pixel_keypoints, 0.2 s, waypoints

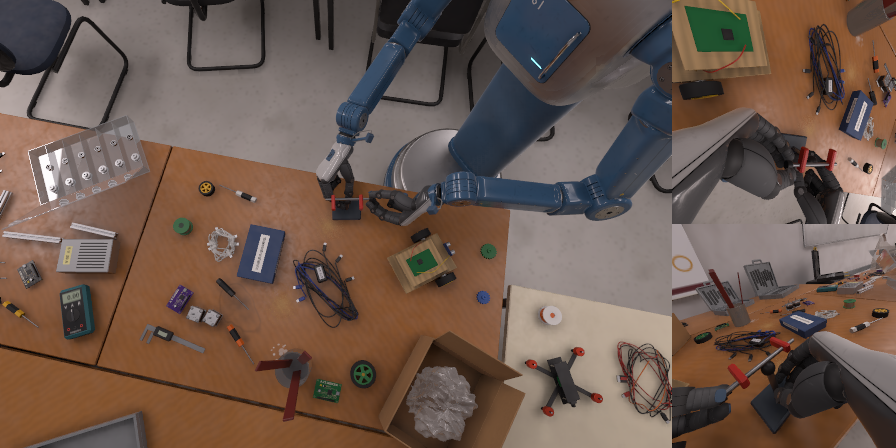R 32 -79 1220, 34 78 52, -88 46 -13, 0, tips 22 60 175, 34 86 178, 8 73 177, -14 61 79, -31 59 72. L 121 -81 1146, -87 -35 34, 0 -70 -72, 11, tips 22 -51 176, 33 -84 178, 9 -82 177, -14 -57 91, -30 -56 82. Camera 1977, 0 -25 -97

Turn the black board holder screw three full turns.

R496419500t501503499i500498499m500498499r500500500l501500501 L571478498537458504536465497t500492498i499505499m500503499r500500496l501499496
